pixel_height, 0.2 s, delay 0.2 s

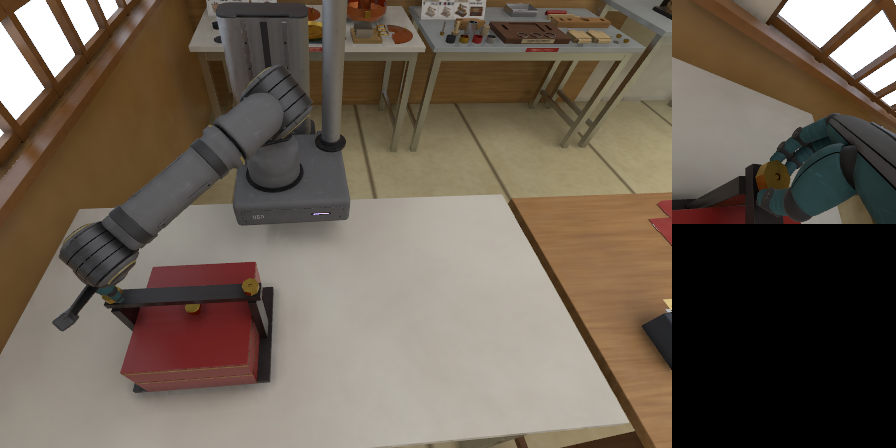R -371 539 280, 0 100 -1, -84 1 55, 21, tips 13 22 105, 20 56 105, 5 55 105. Base. Camera 754, 3 77 64, 100 -4 0

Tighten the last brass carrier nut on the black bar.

R111292214502555500485t504516495i499492498m500496498 B500500500
